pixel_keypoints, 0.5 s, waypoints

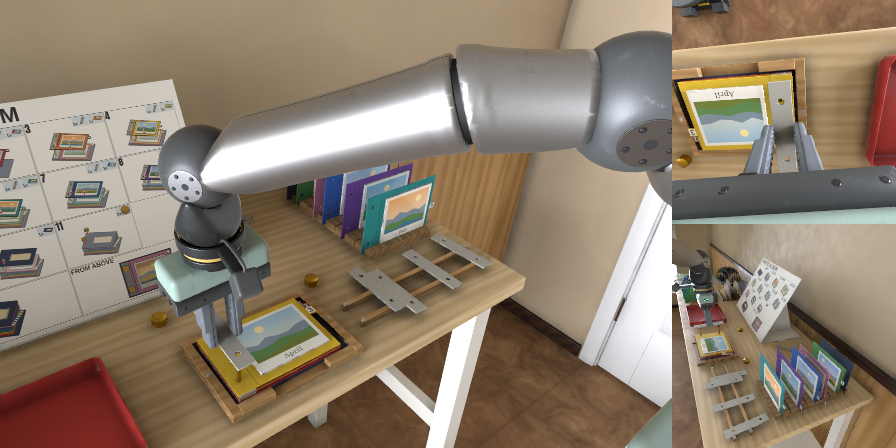R -133 124 648, -4 79 61, -79 34 -50, 21. Camera 536, 6 -84 -53

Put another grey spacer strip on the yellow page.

R377551509400655506372675510
